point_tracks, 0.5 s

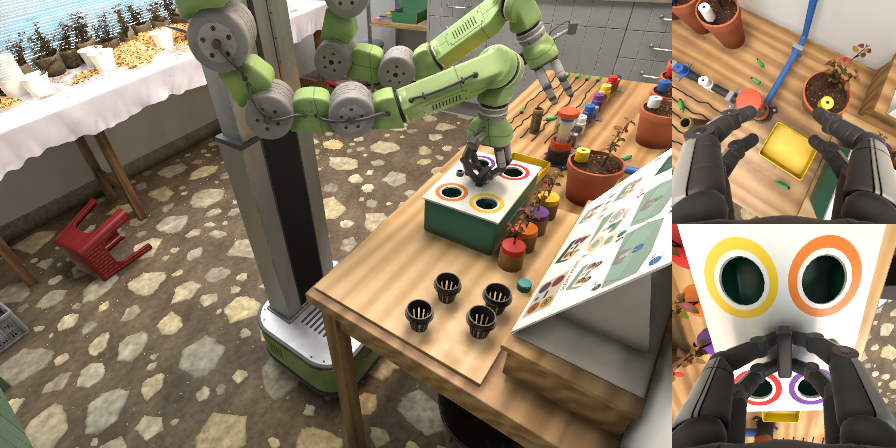R 354 -118 984, 11 77 63, -77 -34 55, 9, tips 18 -12 145, 18 13 145, -18 13 145, -18 -12 145. L 564 -341 1042, 62 68 39, -23 63 -74, 61, tips 19 39 147, 18 -39 147, -18 -39 147, -18 39 147. Base. Camera 707, -11 -77 -63
0: (489.5, 127.7, 0.909)
1: (488.9, 175.3, 0.977)
2: (477.4, 172.0, 0.992)
3: (0.018, -0.012, 0.145)
4: (0.018, 0.013, 0.145)
5: (-0.018, 0.013, 0.145)
6: (-0.018, -0.012, 0.145)
10: (537.5, 48.0, 0.996)
11: (560.3, 94.7, 1.012)
12: (554.9, 82.2, 1.073)
13: (0.019, 0.039, 0.147)
14: (0.018, -0.039, 0.147)
15: (-0.018, -0.039, 0.147)
16: (-0.018, 0.039, 0.147)
base: (0.000, 0.000, 0.000)

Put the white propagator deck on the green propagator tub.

0: (489.9, 124.5, 0.904)
1: (490.3, 172.8, 0.971)
2: (477.0, 169.1, 0.989)
3: (0.018, -0.014, 0.145)
4: (0.018, 0.015, 0.145)
5: (-0.018, 0.015, 0.146)
6: (-0.018, -0.014, 0.146)
10: (537.4, 48.0, 0.995)
11: (560.2, 94.7, 1.012)
12: (554.8, 82.2, 1.072)
13: (0.019, 0.038, 0.147)
